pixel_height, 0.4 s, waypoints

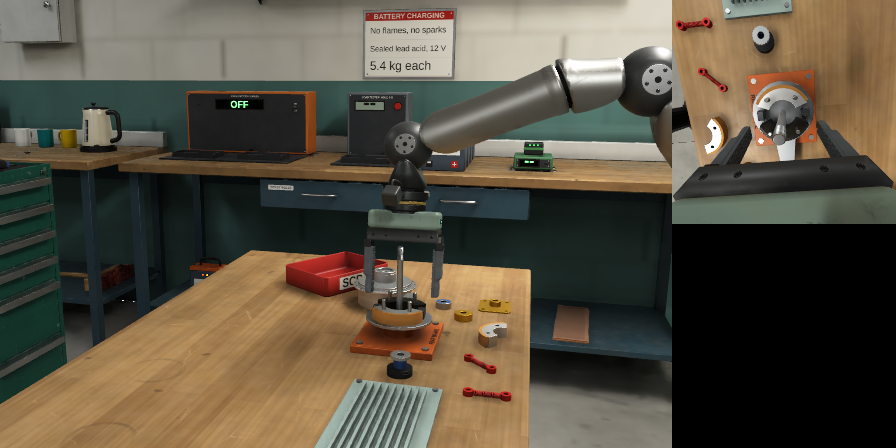R 105 325 1065, -4 98 -17, -96 0 26, 94. Camera 406, 0 21 98, 100 0 0

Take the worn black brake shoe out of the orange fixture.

R401301056500500500500
